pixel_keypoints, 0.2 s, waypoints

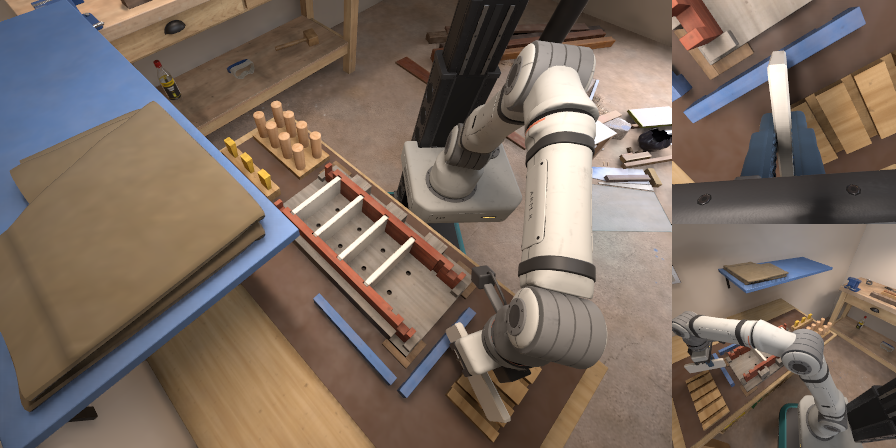R 226 218 515, 0 50 87, 95 -27 16, 11. Base. Camera 683, -1 -49 -87

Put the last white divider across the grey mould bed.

R660646509622671511633669504 B500500500
